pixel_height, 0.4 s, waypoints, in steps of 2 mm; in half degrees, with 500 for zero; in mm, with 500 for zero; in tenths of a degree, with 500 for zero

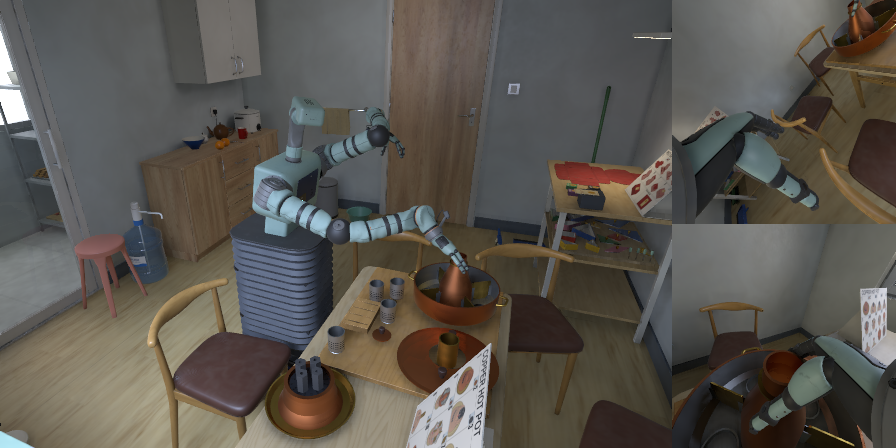R 412 714 1231, 56 82 10, 16 1 -99, 81, tips 13 -10 103, 17 88 104, 3 89 105. L 261 531 1948, 0 100 0, -88 0 47, 81, tips 13 10 103, 18 -89 104, 3 -90 105. Base. Camera 1658, -1 42 91, 100 1 0

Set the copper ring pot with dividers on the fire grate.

R460248498499500500500t499499500i501500500m500500500 L391154563500500500500 B500500500
